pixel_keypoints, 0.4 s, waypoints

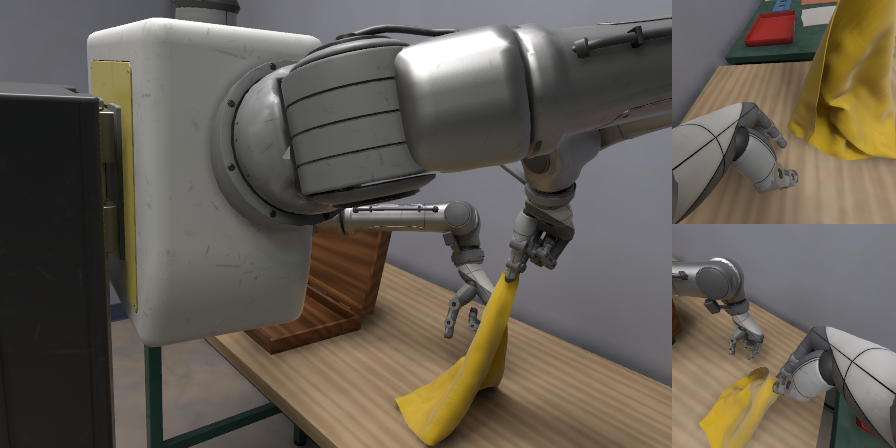R 282 77 844, -34 89 30, 71 4 70, 0, tips 17 42 135, 18 56 136, 7 48 68, -11 47 60. L 247 224 1047, -45 89 2, -83 -43 35, 23, tips 14 -23 134, 16 -78 136, 7 -47 80, -11 -44 71. Base. Camera 534, 7 -96 -26

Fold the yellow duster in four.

R712469500t505535482i507466481m500500500r500500500 L639584510609665490633678500t500500500i500501499m500500500r500500500 B500500500
